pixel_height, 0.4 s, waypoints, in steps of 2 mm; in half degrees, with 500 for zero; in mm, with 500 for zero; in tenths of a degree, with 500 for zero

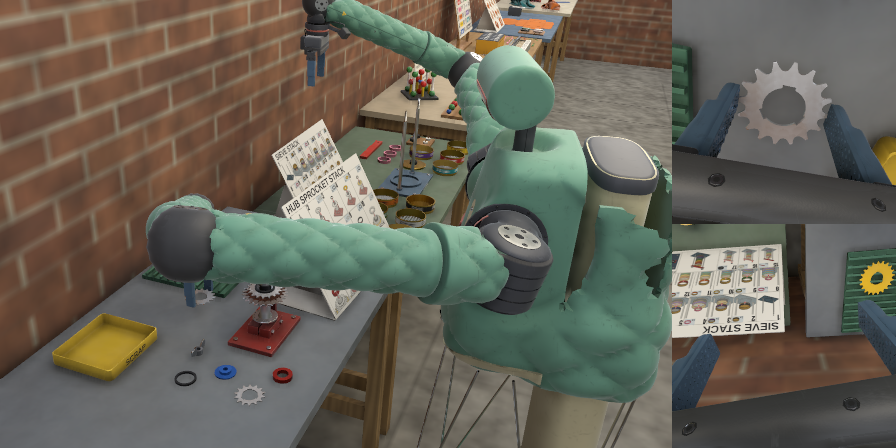R -38 477 1936, 0 100 0, -20 0 -98, 110. L -286 857 1355, 1 100 -1, -36 0 -93, 68. Base. Camera 1738, 2 44 90, 100 -4 0

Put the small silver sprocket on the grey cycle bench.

R315076630 L195308417500500500491 B500500500
